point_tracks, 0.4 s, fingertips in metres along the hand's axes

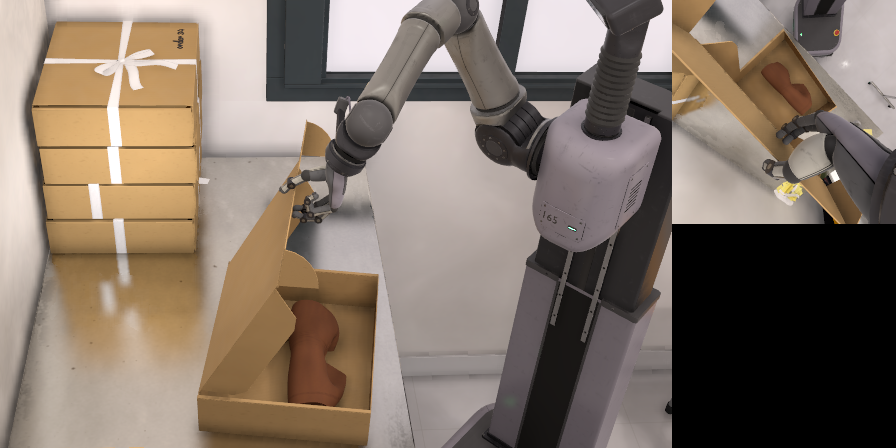R -70 -40 1623, -91 27 31, 40 73 55, 34, tips 13 18 104, 20 64 105, 5 65 105, -8 34 54. Camera 1409, 5 -77 -63
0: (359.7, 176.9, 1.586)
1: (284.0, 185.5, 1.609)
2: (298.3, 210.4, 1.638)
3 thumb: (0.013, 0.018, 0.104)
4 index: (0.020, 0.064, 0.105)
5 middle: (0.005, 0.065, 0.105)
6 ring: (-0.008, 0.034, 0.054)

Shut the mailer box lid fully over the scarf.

0: (418.0, 228.8, 1.630)
1: (342.9, 215.2, 1.640)
2: (348.3, 243.5, 1.677)
3 thumb: (0.013, 0.012, 0.104)
4 index: (0.020, 0.065, 0.105)
5 middle: (0.005, 0.064, 0.105)
6 ring: (-0.008, 0.034, 0.056)
